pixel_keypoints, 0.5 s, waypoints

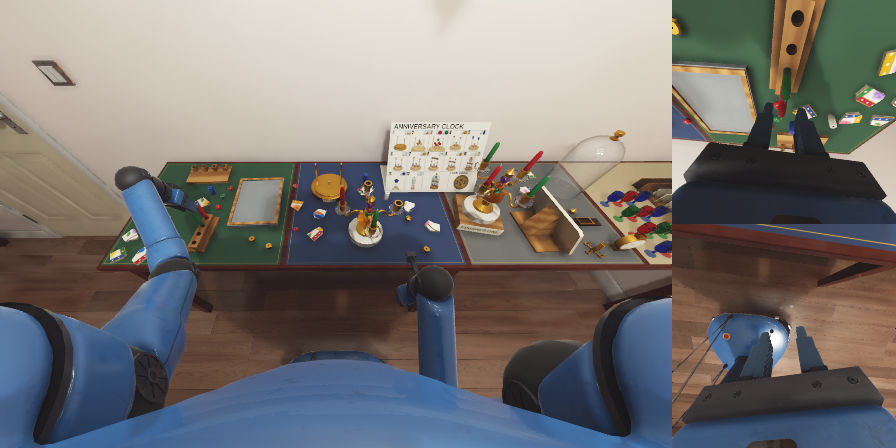R 212 223 689, 0 43 90, 95 -27 13, 35. L -544 -60 825, 3 27 96, -100 -8 5, 31. Base. Head -1 54. Camera 1562, 0 -58 -81

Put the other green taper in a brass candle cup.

R581597500 L342478586 B500500500
